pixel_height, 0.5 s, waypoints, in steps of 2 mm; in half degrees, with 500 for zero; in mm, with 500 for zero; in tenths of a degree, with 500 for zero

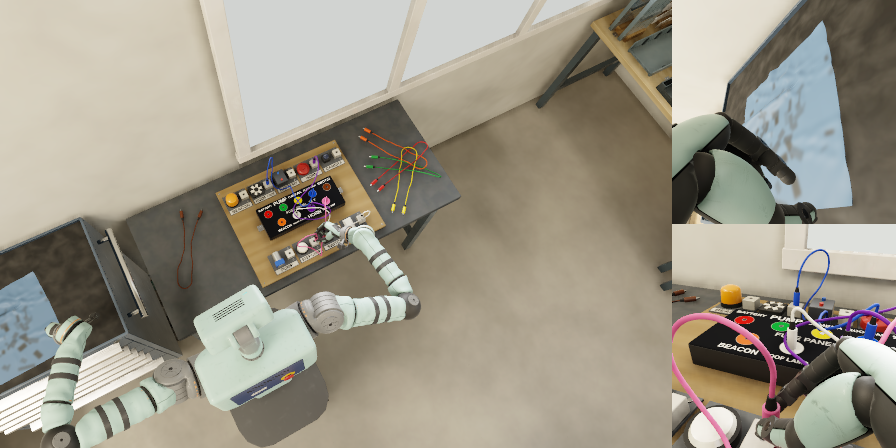R 63 1801 583, -62 73 -29, -44 -2 90, 1, tips 13 30 104, 13 50 106, 6 38 52. L -721 1632 186, -10 97 -24, 93 0 -37, 10, tips 13 -24 104, 13 -56 105, 5 -36 62. Base. Camera 2694, 7 94 33, 100 -7 0

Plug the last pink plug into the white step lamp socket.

R314237446500500500499t500512496i502488496m500500500 L062337531t500500500i500500500m500500500 B500500500
